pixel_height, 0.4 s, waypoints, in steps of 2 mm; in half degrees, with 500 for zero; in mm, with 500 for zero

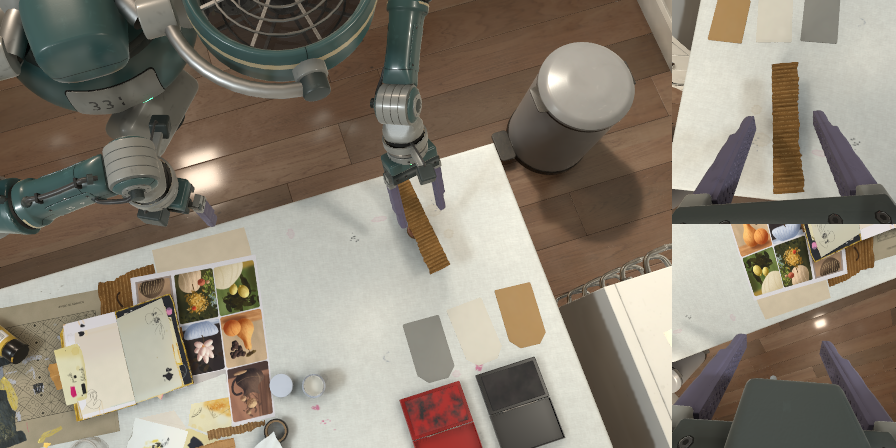R -233 983 273, 3 100 2, -98 3 18, 80. L 142 1126 318, 24 85 -47, -89 0 -45, 62. Camera 1990, 0 97 25, 100 0 0

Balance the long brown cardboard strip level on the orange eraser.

R180213504 L420198452504490502500
